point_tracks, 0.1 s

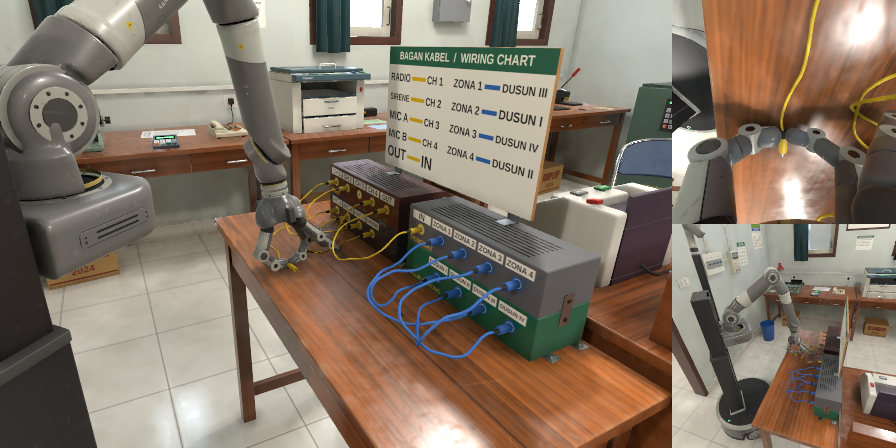R -113 98 1073, 14 94 30, 81 -28 52, 4, tips 0 -15 157, 30 124 158, 0 12 160, -30 122 160. Base. Camera 494, 0 -93 -37
0: (278.9, 216.6, 1.036)
1: (283.4, 265.9, 1.067)
2: (292.0, 262.6, 1.079)
3: (0.000, -0.015, 0.157)
4: (0.030, 0.124, 0.158)
5: (0.000, 0.012, 0.160)
6: (-0.030, 0.122, 0.160)
base: (0.000, 0.000, 0.000)

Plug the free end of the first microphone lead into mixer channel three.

0: (279.0, 216.9, 1.037)
1: (284.2, 266.0, 1.068)
2: (291.5, 263.2, 1.078)
3: (0.000, -0.013, 0.158)
4: (0.030, 0.125, 0.157)
5: (0.000, 0.007, 0.159)
6: (-0.030, 0.125, 0.157)
